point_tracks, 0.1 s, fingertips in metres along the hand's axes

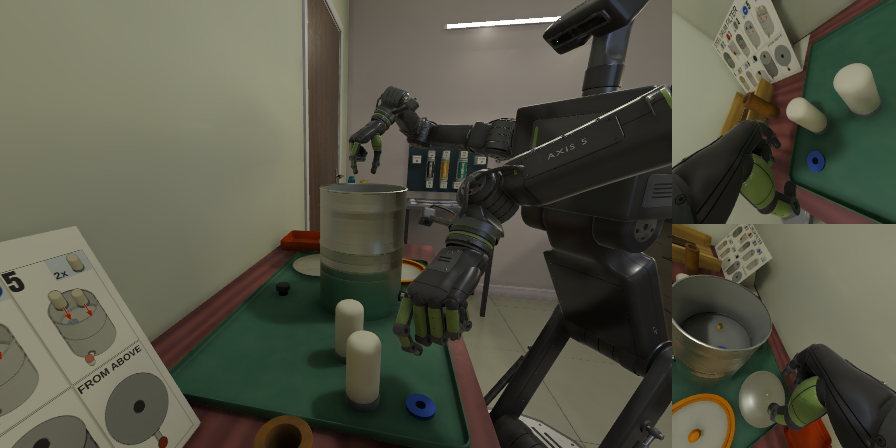R 81 -156 853, -2 97 23, -89 9 -44, 27, tips 15 18 124, 15 76 125, 7 44 74, -10 40 66, -21 39 59. L 137 168 408, 10 99 9, 87 -13 47, 34, tips 15 -13 110, 15 -81 110, 6 -43 74, -10 -40 66, -22 -39 59. Base. Camera 359, 1 -97 -23
0: (365.3, 124.1, 0.825)
1: (370.6, 168.2, 0.863)
2: (356.5, 168.4, 0.843)
3 thumb: (0.015, 0.018, 0.124)
4 index: (0.015, 0.076, 0.125)
5 middle: (0.007, 0.044, 0.074)
6 ring: (-0.010, 0.040, 0.066)
7 little: (-0.021, 0.039, 0.059)
10: (429.1, 260.0, 0.398)
11: (449.0, 340.3, 0.421)
12: (420.8, 353.0, 0.396)
13 thumb: (0.015, -0.013, 0.110)
14 index: (0.015, -0.081, 0.110)
15 middle: (0.006, -0.043, 0.074)
16 ring: (-0.010, -0.040, 0.066)
17 little: (-0.022, -0.039, 0.059)
base: (0.000, 0.000, 0.000)

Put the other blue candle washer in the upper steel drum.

0: (365.3, 124.1, 0.825)
1: (370.6, 168.3, 0.863)
2: (356.6, 168.5, 0.843)
4 index: (0.015, 0.077, 0.125)
10: (417.8, 289.7, 0.409)
11: (438.1, 366.3, 0.432)
12: (412.5, 382.0, 0.403)
13 thumb: (0.015, -0.014, 0.109)
17 little: (-0.021, -0.039, 0.059)
